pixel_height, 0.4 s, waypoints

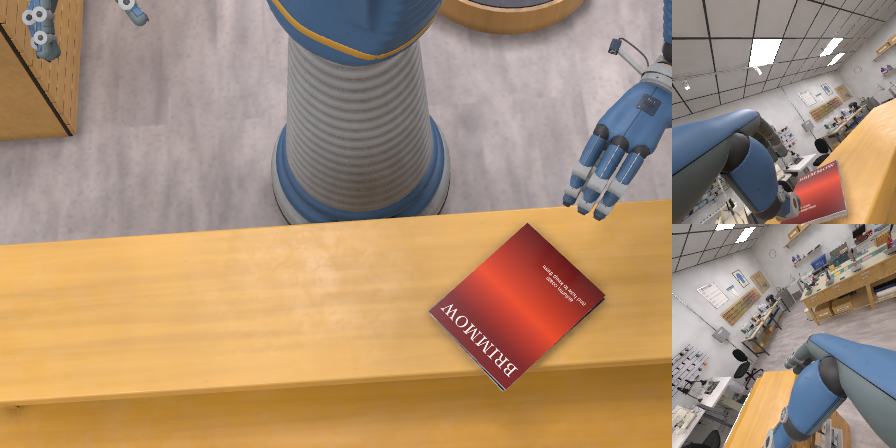R -508 1434 975, 29 45 -85, -96 18 -23, 154, tips 26 -17 196, 37 167 198, 7 168 200, -22 168 194. L 377 1617 728, -40 71 -58, 40 70 59, 80, tips 26 -22 198, 37 -127 200, 7 -128 199, -22 -129 194. Camera 1778, -4 92 38, 100 5 0

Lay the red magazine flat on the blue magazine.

done
